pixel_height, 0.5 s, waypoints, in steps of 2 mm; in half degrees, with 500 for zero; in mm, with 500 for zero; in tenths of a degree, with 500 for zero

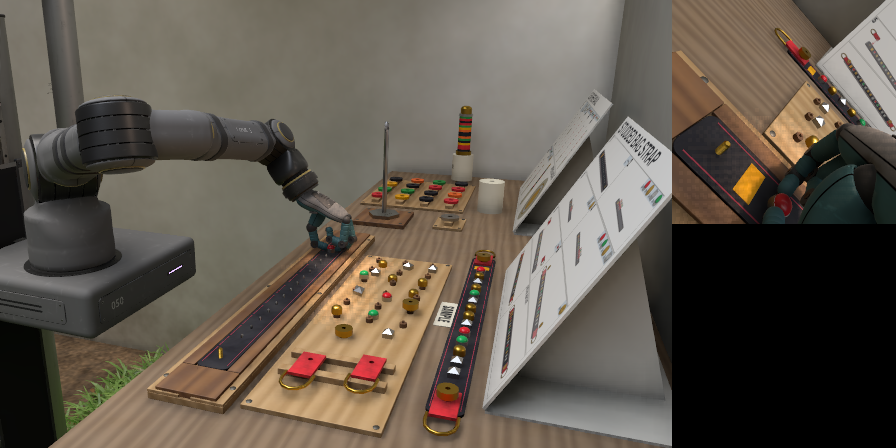R -3 345 987, 0 100 1, 95 0 -32, 4, tips 15 26 91, 15 49 92, 5 37 56. Base. Camera 1140, 0 28 96, 100 -1 0

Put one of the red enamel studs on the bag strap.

R331249400500500500502t500499500i500501500m500500499 B500500500
